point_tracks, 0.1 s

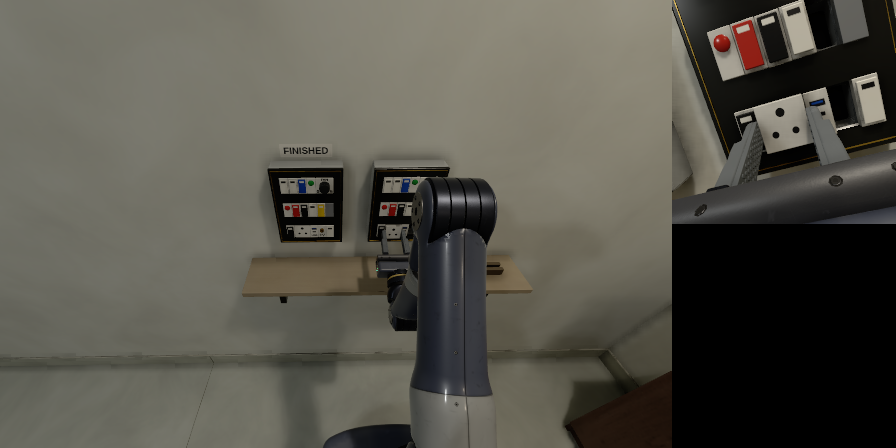R 164 32 747, -1 -82 57, 100 0 1, 43. Base. Camera 1459, 0 -77 -64
0: (398.6, 273.6, 0.679)
1: (381.4, 234.4, 0.747)
2: (403.5, 234.3, 0.748)
base: (0.000, 0.000, 0.000)

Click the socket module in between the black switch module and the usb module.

0: (398.2, 272.9, 0.680)
1: (382.9, 233.8, 0.748)
2: (401.6, 233.8, 0.749)
